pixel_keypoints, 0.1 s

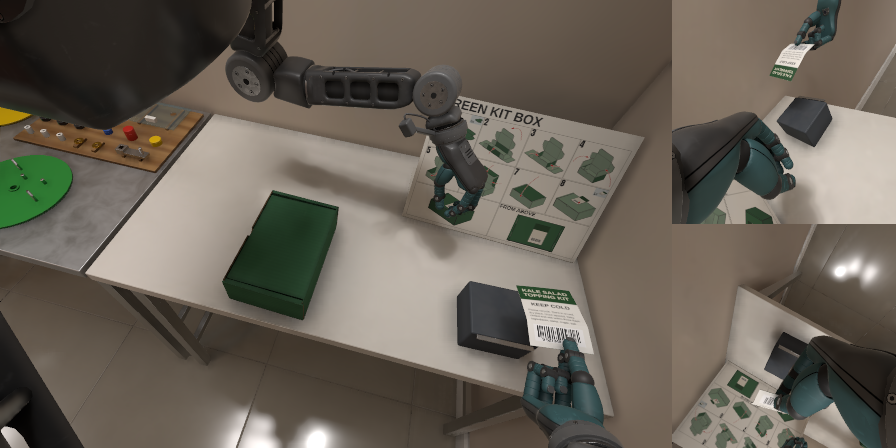R 310 170 449, 39 -72 57, -4 61 79, 0, tips 15 39 124, 17 49 125, 6 45 63, -10 42 56. L 218 -33 661, -11 64 76, -75 -55 36, 6, tips 15 -36 124, 21 -57 125, 4 -57 125, -13 -58 122. Base. Camera 1455, 7 -61 -79

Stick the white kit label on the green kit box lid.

R708758602728630552721636552t501513495i502486495m500500500r500500500 L633402501604469500612477503t500500500i500500500m500500500r500500500 B500500500
